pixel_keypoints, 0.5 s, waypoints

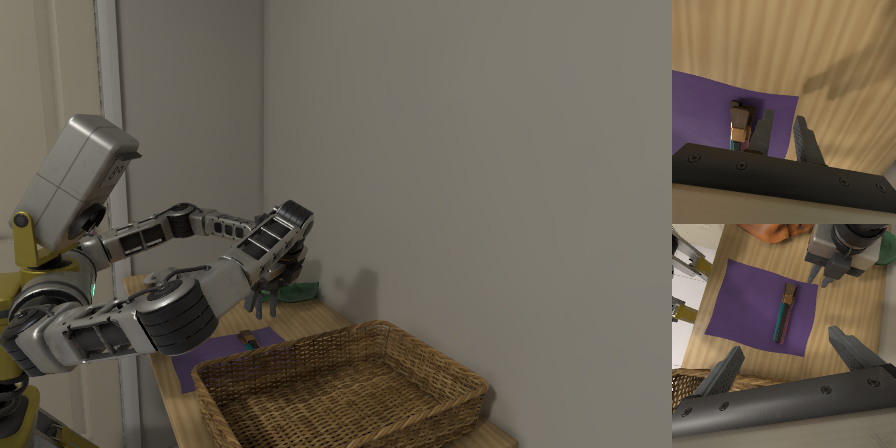R -141 143 955, -31 72 62, 59 -37 72, 110. L -184 234 1178, -4 98 21, 88 -7 48, 27. Base. Camera 532, 4 -98 -21

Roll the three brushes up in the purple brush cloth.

R449517539416602512467583500 L430566500 B500500500
